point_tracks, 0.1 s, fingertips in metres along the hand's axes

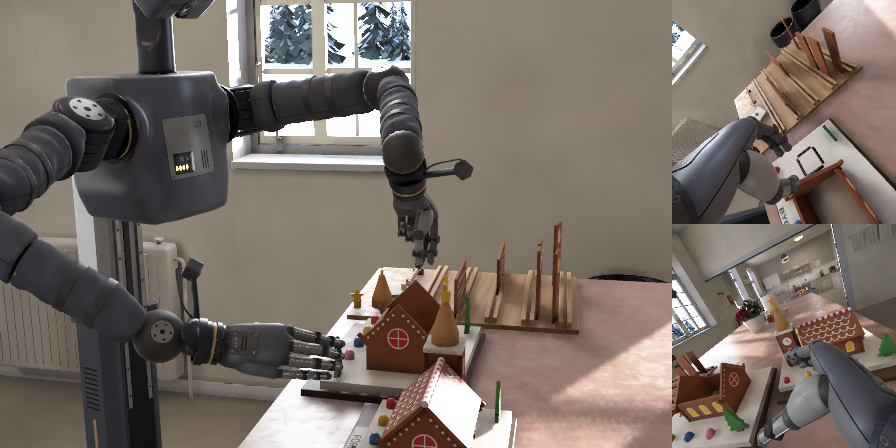R -45 185 1280, 58 27 77, 81 -9 -58, 96, tips 15 -12 123, 21 106 124, 4 106 125, -13 107 122, -28 104 102. L 158 63 1559, -3 99 11, -35 10 -93, 34, tips 15 -22 124, 24 -71 125, 7 -71 125, -10 -41 65, -21 -39 59. Base. Camera 1480, -2 -98 -22
0: (251.8, 332.8, 1.188)
1: (274.7, 347.2, 1.313)
2: (336.0, 346.5, 1.246)
3 thumb: (0.015, -0.012, 0.123)
4 index: (0.021, 0.106, 0.124)
5 middle: (0.004, 0.106, 0.125)
6 ring: (-0.013, 0.107, 0.122)
7 little: (-0.028, 0.104, 0.102)
10: (424.3, 191.9, 1.546)
11: (418.0, 259.8, 1.534)
12: (425.4, 255.8, 1.584)
13 thumb: (0.015, -0.022, 0.124)
14 index: (0.024, -0.071, 0.125)
15 middle: (0.007, -0.071, 0.125)
16 ring: (-0.010, -0.041, 0.065)
17 little: (-0.021, -0.039, 0.059)
base: (0.000, 0.000, 0.000)

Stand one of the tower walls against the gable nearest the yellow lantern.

0: (252.2, 332.5, 1.188)
1: (275.1, 347.0, 1.314)
2: (336.3, 346.4, 1.247)
10: (442.3, 183.8, 1.582)
11: (433.8, 249.8, 1.573)
12: (441.3, 245.9, 1.623)
16 ring: (-0.010, -0.040, 0.066)
